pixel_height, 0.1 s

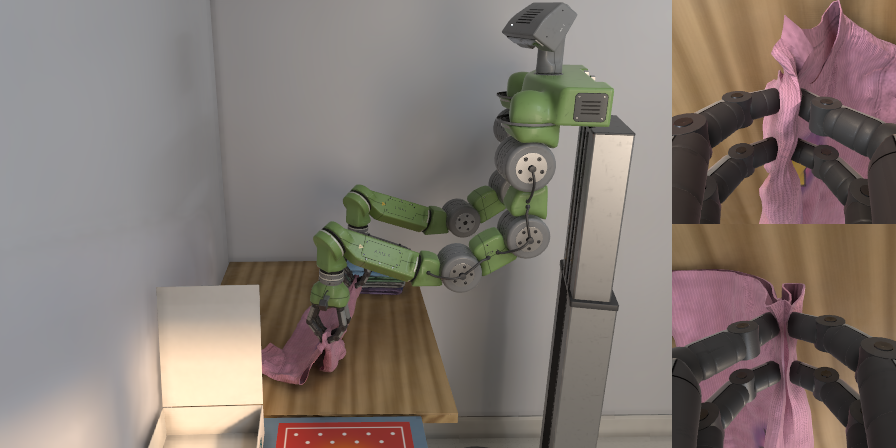R 48 781 1703, -5 100 1, 97 6 -23, 0, tips 18 -9 144, 18 8 144, -18 8 144, -18 -9 144. L -26 781 1385, -6 100 1, -97 -6 23, 1, tips 19 9 144, 18 -8 143, -18 -8 144, -18 9 144. Base. Camera 910, 0 33 94, 100 1 0

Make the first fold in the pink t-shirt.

R359283123501500502499t500521488i500470481m500468480r500532480 L333337123500500502499t500479488i500529482m500530481r500470481 B500500500
